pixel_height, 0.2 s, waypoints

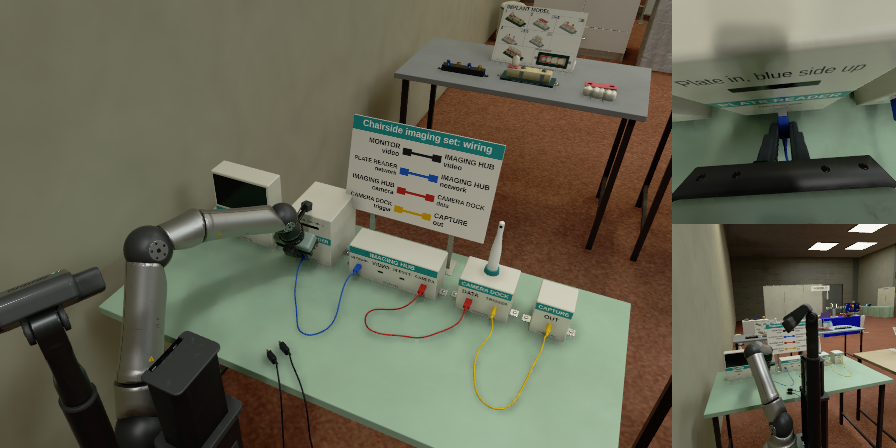R -92 1018 1239, 20 89 42, 90 0 -44, 14. Base. Camera 1071, 0 59 81, 100 0 0

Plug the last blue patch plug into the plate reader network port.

R304252054500500500494 B499500500
